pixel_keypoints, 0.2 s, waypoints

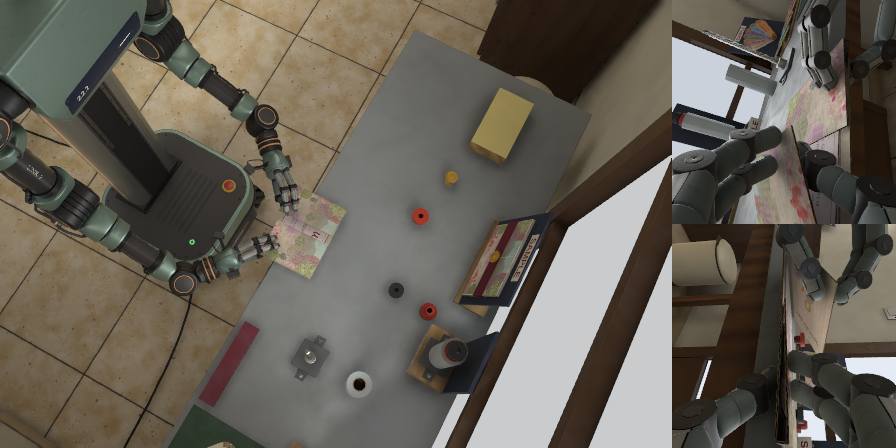R -162 51 1471, 92 -35 19, 8 -31 -95, 0, tips 0 -8 145, 12 9 147, -12 10 146. L -119 -41 1457, 30 94 -13, -36 24 90, 5, tips 0 11 145, 12 -10 147, -12 -12 147. Base. Camera 2189, 1 -28 -96

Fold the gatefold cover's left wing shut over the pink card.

R391554500436530500436527500t500526483i500477488m500479490 L438409503450476500452473505t500495500i500506500m500505500 B500500500
